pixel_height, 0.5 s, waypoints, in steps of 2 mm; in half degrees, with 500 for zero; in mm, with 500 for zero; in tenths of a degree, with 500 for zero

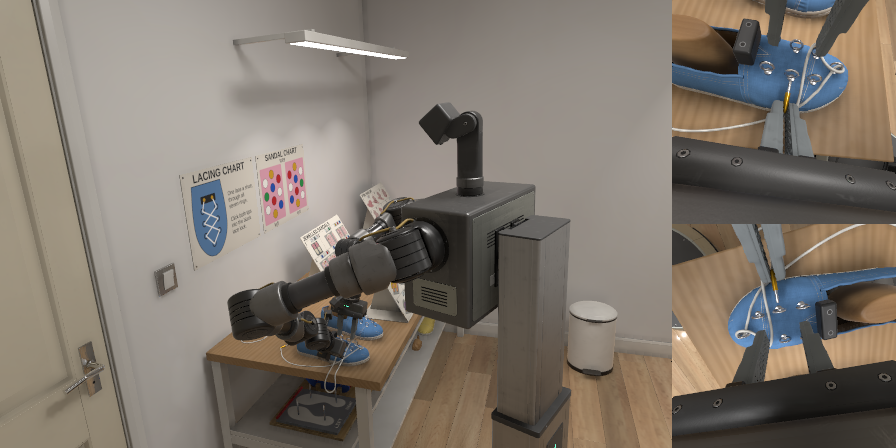R -22 759 1464, -17 99 -1, -90 -15 42, 36. L -57 795 1404, 23 70 68, 88 14 -45, 5. Base. Camera 852, -2 25 97, 100 7 0

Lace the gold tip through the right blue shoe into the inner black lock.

R346332046500500500500 L336352029500500500495 B500500500
